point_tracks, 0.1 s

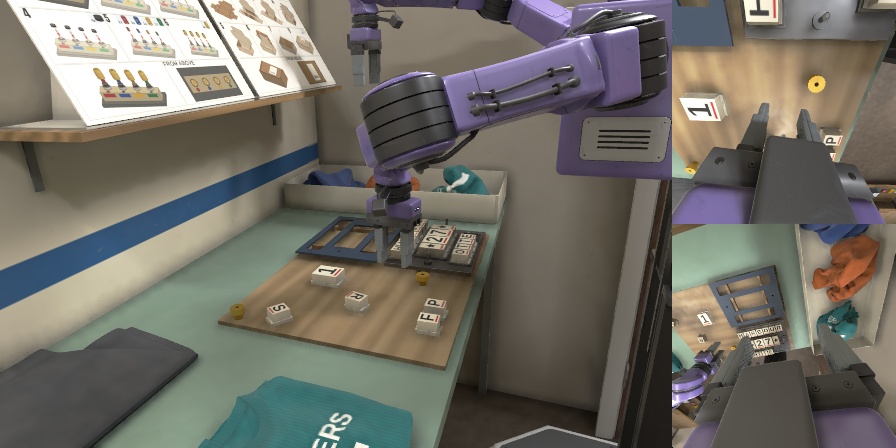R 81 -372 1203, 5 94 33, 43 -32 84, 94. L 116 67 922, 6 94 34, 83 14 -53, 42. Base. Camera 452, -5 -94 -33
0: (364.7, 28.9, 1.163)
1: (357.6, 80.4, 1.155)
2: (374.3, 77.7, 1.251)
10: (392.5, 198.6, 0.882)
11: (407.8, 259.5, 0.906)
12: (379.7, 253.9, 0.939)
base: (0.000, 0.000, 0.000)

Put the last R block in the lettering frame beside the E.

0: (364.7, 28.8, 1.163)
1: (357.6, 80.4, 1.155)
2: (374.3, 77.7, 1.251)
10: (364.6, 209.8, 0.837)
11: (380.8, 274.1, 0.858)
12: (353.1, 267.1, 0.894)
